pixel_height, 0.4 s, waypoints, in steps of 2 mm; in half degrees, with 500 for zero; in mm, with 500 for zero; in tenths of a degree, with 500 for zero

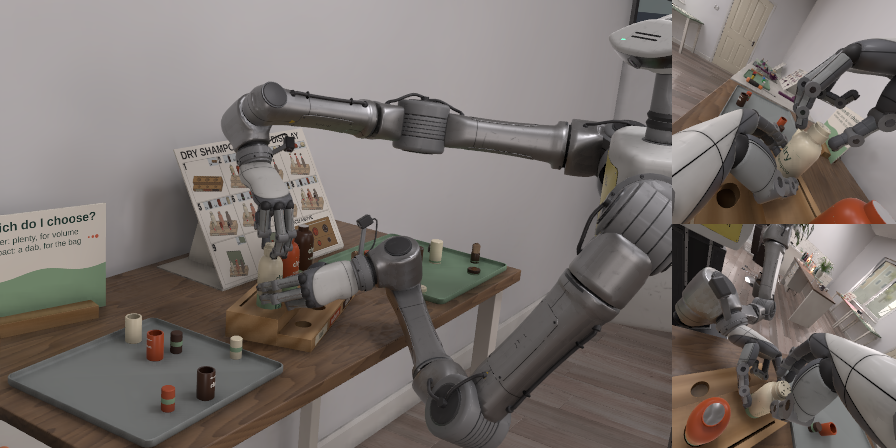R -75 494 1509, 0 100 0, 47 0 -89, 35, tips 14 25 134, 25 76 135, 7 77 135, -11 43 71. L -70 571 1504, -84 37 40, 43 0 90, 38, tips 14 -24 134, 26 -77 135, 7 -78 135, -11 -46 60. Base. Camera 1497, 2 28 96, 100 -7 0

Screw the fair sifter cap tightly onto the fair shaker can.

R270245501500499500484t501508500i500493500m500494500r500500500 L272287463500500500485t498483496i499508499m500508498r500500500 B500500500
